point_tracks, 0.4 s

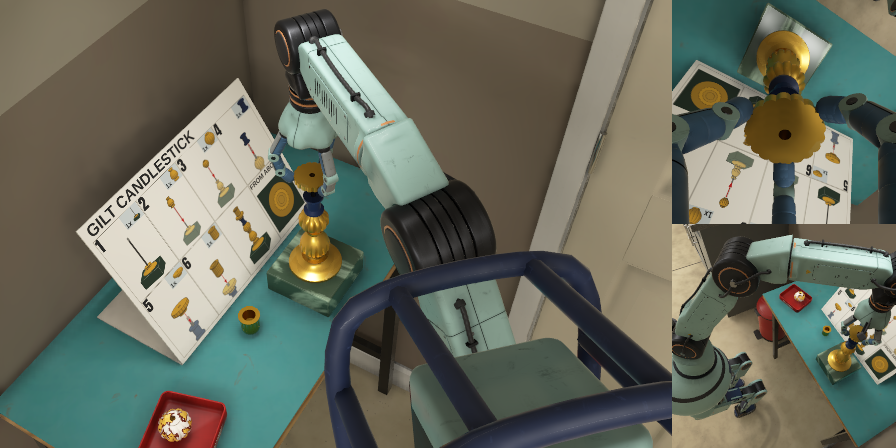R -37 -78 1210, 0 66 75, -50 65 -57, 53, tips 0 -34 146, 30 17 146, -30 18 146. Base. Camera 1144, 0 -65 -76
0: (309.7, 115.5, 1.120)
1: (323.4, 159.5, 1.231)
2: (299.3, 187.8, 1.190)
3: (0.000, -0.034, 0.146)
4: (0.030, 0.017, 0.146)
5: (-0.030, 0.018, 0.146)
base: (0.000, 0.000, 0.000)

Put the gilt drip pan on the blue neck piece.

0: (309.8, 118.4, 1.124)
1: (321.1, 164.8, 1.231)
2: (302.0, 187.3, 1.198)
3: (0.000, -0.022, 0.143)
4: (0.016, 0.009, 0.141)
5: (-0.015, 0.008, 0.141)
